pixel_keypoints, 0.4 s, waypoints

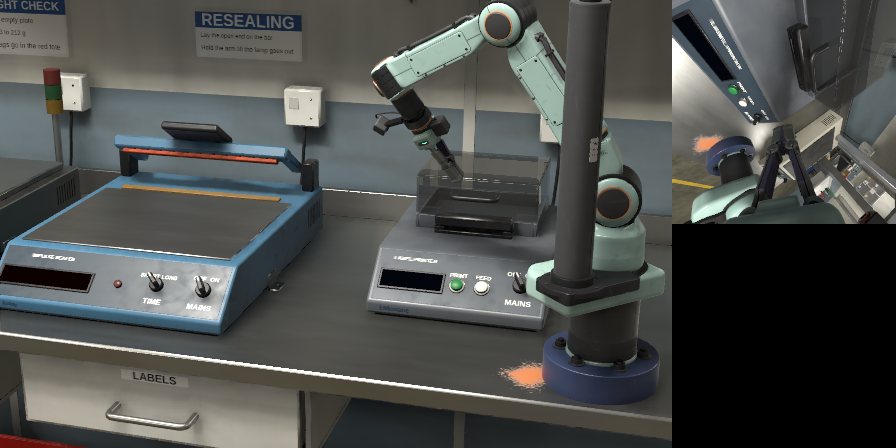R 196 -85 1851, 54 70 46, 29 -67 68, 0. Camera 1668, -1 -95 -32

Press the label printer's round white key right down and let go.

R606493470635553490633537489
